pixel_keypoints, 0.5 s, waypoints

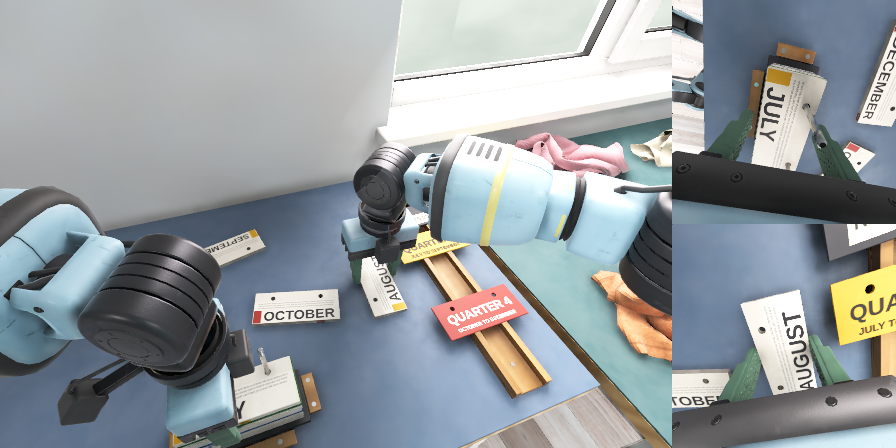R 68 86 582, 0 72 69, 96 -19 19, 56. L -128 202 378, 0 72 70, -32 -66 68, 70. Base. Head 0 44. Camera 1240, 0 -72 -69

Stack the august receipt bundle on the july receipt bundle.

R543498500519576501555564499 L350575552366624527399711556 B500500500
